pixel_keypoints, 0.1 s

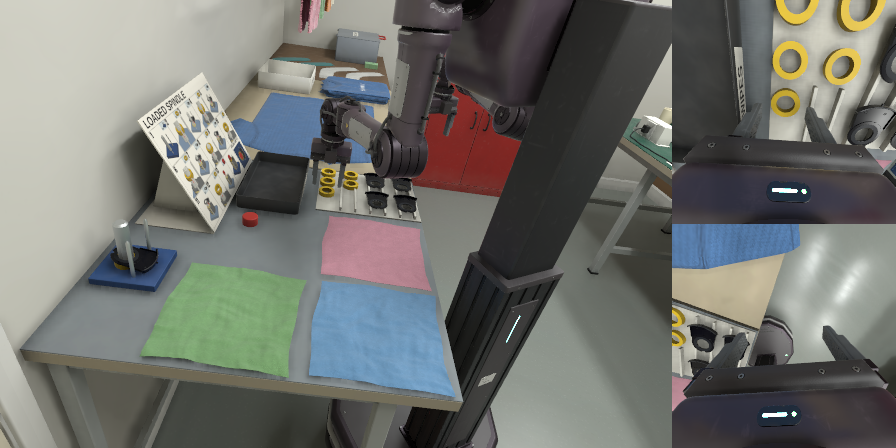R 318 -302 1371, -12 83 54, 90 -14 41, 110. L -25 -125 1207, -13 83 54, 99 12 5, 62. Base. Camera 606, 12 -83 -55

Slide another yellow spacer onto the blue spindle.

R604309500578364500610361500 L495387510504446510476441511 B500500500
